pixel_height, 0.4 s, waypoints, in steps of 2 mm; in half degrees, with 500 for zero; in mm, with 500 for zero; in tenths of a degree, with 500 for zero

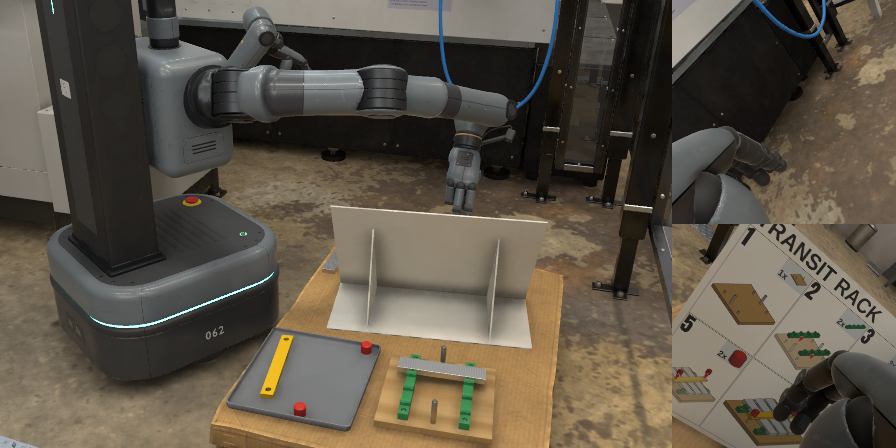R 291 663 1456, -3 100 8, -28 7 -96, 46, tips 17 16 124, 26 78 125, 6 78 125, -13 40 67. L -116 543 2023, 0 100 0, -77 0 -64, 96, tips 17 13 122, 29 -106 123, 6 -107 125, -18 -107 121. Base. Camera 1000, 0 43 90, 100 -1 0

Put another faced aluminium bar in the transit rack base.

R443249099490502497501t500500500i500500500m500500500r500500500 L293088228 B500500500
